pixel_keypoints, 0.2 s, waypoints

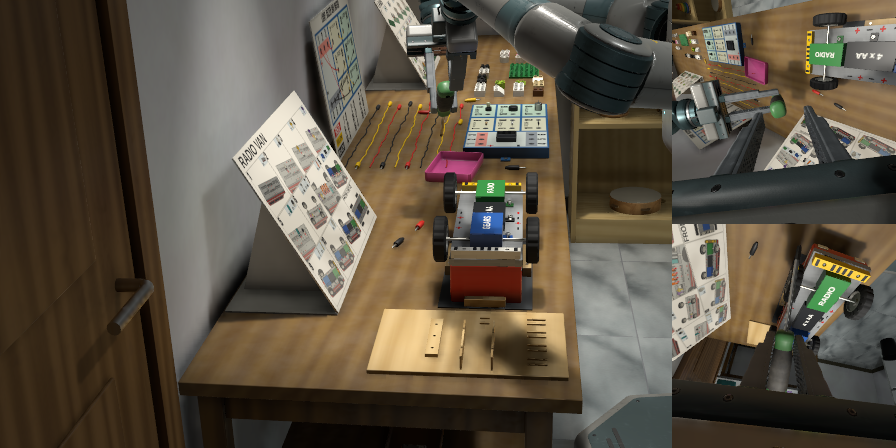R 208 -228 1916, 3 95 -32, 100 -4 -4, 27. L 211 -275 1765, 6 43 90, 3 90 -44, 56. Base. Camera 760, -6 -93 -36

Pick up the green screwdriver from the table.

R606238495605321494615319494 L619203505617289507613236505 B500500500
